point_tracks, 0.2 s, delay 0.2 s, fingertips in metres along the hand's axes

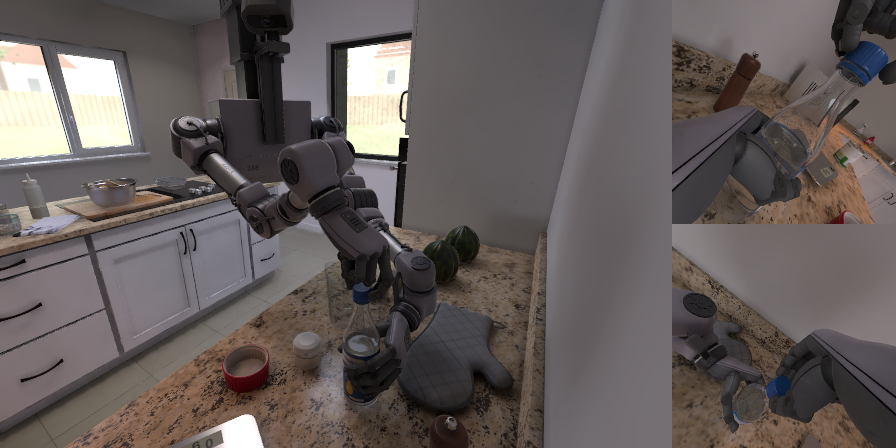R 47 105 515, 0 94 33, 84 18 -51, 28, tips 15 24 124, 22 65 126, 5 68 125, -11 40 66, -27 38 60. L 23 249 558, -93 35 -10, -22 -33 92, 40, tips 15 -16 123, 23 -71 124, 5 -72 125, -14 -79 121, -36 -84 109. Base. Camera 1467, 0 -94 -33
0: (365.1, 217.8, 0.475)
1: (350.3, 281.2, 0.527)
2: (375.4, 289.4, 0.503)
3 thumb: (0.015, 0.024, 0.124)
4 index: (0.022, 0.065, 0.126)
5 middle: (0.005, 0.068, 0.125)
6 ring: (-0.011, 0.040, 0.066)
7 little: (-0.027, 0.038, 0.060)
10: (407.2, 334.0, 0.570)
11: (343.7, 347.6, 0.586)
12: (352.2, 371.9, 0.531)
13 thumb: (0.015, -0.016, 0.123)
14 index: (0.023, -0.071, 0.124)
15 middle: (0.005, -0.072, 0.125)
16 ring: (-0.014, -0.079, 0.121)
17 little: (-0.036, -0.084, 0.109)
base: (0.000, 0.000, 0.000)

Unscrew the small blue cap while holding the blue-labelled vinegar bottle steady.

0: (365.1, 218.3, 0.475)
1: (354.1, 283.6, 0.521)
2: (371.1, 287.6, 0.509)
3 thumb: (0.016, 0.039, 0.121)
4 index: (0.021, 0.059, 0.123)
5 middle: (0.005, 0.062, 0.123)
6 ring: (-0.011, 0.040, 0.061)
7 little: (-0.027, 0.038, 0.056)
10: (407.0, 334.1, 0.570)
11: (344.4, 350.4, 0.579)
12: (350.8, 368.7, 0.538)
13 thumb: (0.016, -0.043, 0.118)
14 index: (0.022, -0.056, 0.121)
15 middle: (0.005, -0.062, 0.121)
16 ring: (-0.014, -0.074, 0.120)
17 little: (-0.039, -0.080, 0.110)
